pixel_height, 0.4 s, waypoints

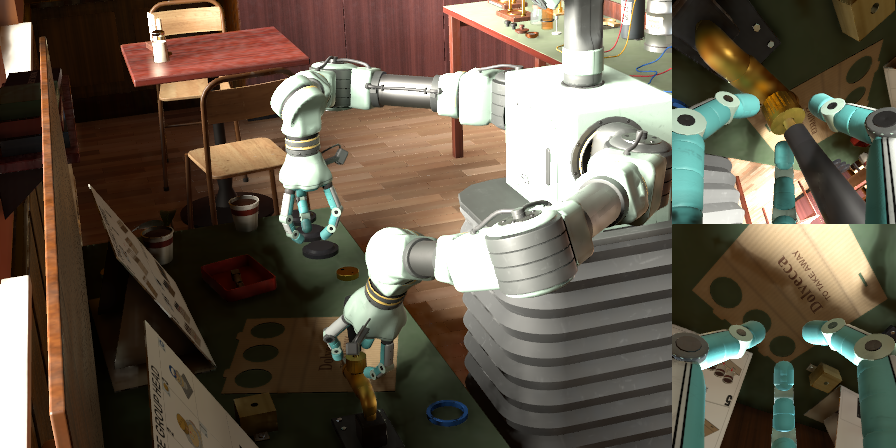R -95 721 1759, 0 100 0, 26 0 -97, 36, tips 0 -26 146, 22 13 147, -22 13 146. L -20 820 1477, -29 87 40, -96 -25 -15, 46, tips 0 31 147, 27 -15 146, -27 -15 147. Base. Camera 952, -3 37 93, 100 7 0

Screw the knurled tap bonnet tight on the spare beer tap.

R309230230500500500501t500500500i500500500m500500500 L359358122500424501499t500500500i500500500m500500500 B500500500
